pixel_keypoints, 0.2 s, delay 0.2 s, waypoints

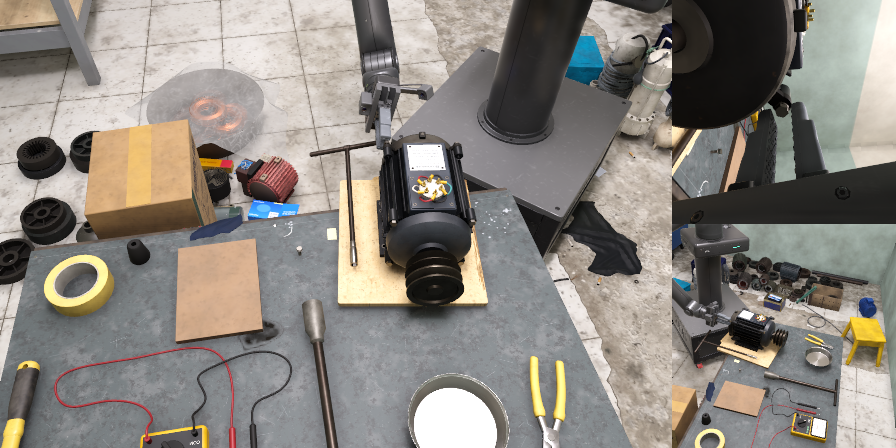R 90 -160 1040, -2 78 -62, 16 -61 -77, 15. Camera 871, -1 -62 -78

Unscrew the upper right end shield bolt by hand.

R544314497545383494548367500
